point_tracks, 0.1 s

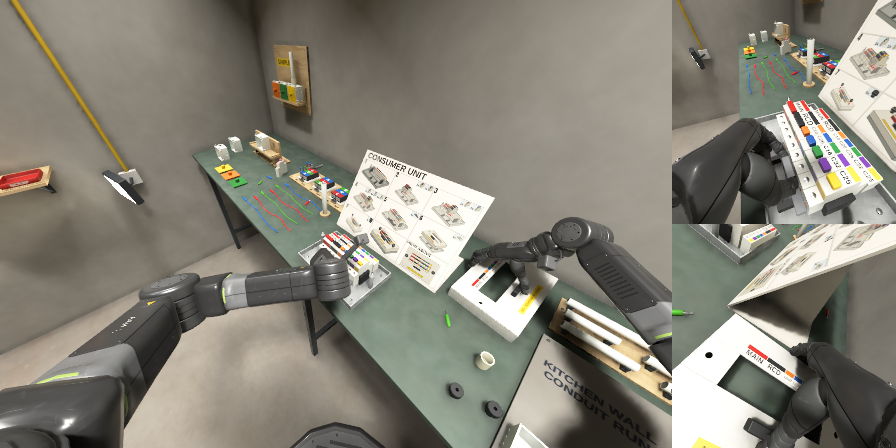R 457 153 640, 10 84 54, -60 -38 70, 96, tips 16 -22 118, 21 115 120, 4 114 122, -12 114 118, -28 104 102. L 6 129 659, 37 44 82, 66 50 -57, 17, tips 14 -23 124, 15 -66 126, 7 -45 63, -10 -43 56, -22 -41 51. Base. Head 10 39. Camera 576, 0 -76 -64
0: (508.3, 243.6, 0.575)
1: (518.8, 288.5, 0.600)
2: (473.9, 266.1, 0.681)
3: (0.016, -0.022, 0.118)
4: (0.021, 0.115, 0.120)
5: (0.004, 0.114, 0.122)
6: (-0.012, 0.114, 0.118)
7: (-0.028, 0.104, 0.102)
10: (319.4, 253.6, 0.561)
11: (341.1, 270.7, 0.649)
12: (332.9, 263.1, 0.669)
13: (0.014, -0.023, 0.124)
14: (0.015, -0.066, 0.126)
15: (0.007, -0.045, 0.063)
16: (-0.010, -0.043, 0.056)
17: (-0.022, -0.041, 0.051)
base: (0.000, 0.000, 0.000)
head: (0.169, 0.680)

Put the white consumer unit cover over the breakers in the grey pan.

0: (508.1, 243.3, 0.576)
1: (518.8, 288.2, 0.600)
2: (473.9, 265.9, 0.681)
3: (0.012, -0.007, 0.122)
4: (0.020, 0.101, 0.125)
5: (0.005, 0.105, 0.124)
6: (-0.012, 0.107, 0.120)
7: (-0.028, 0.104, 0.103)
10: (319.8, 253.2, 0.562)
11: (339.7, 268.6, 0.654)
12: (335.0, 264.2, 0.666)
13: (0.017, -0.042, 0.119)
14: (0.018, -0.049, 0.120)
17: (-0.021, -0.041, 0.052)
head: (0.167, 0.680)
